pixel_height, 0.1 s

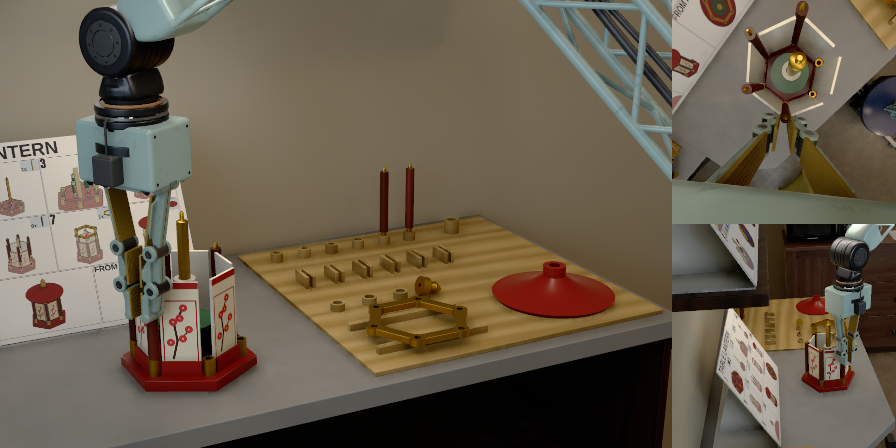R -250 546 1338, 0 100 1, 87 0 -50, 14. Camera 675, 0 31 95, 100 0 0

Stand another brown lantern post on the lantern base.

R143300129500500500522
